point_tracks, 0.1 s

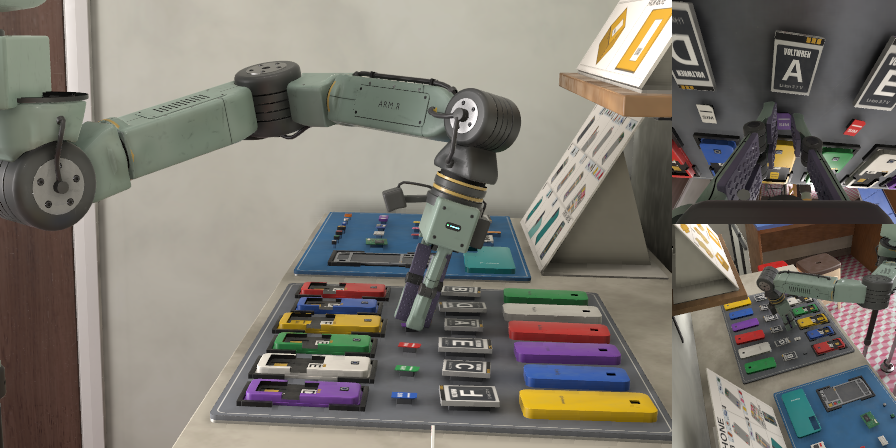R 99 108 1240, -30 94 18, 2 19 -98, 15. Base. Camera 369, 1 -98 -19
0: (447.4, 219.4, 1.219)
1: (414.6, 307.6, 1.257)
2: (417.4, 315.4, 1.223)
base: (0.000, 0.000, 0.000)

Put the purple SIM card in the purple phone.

0: (447.5, 217.3, 1.219)
1: (414.8, 305.9, 1.255)
2: (417.3, 313.0, 1.224)
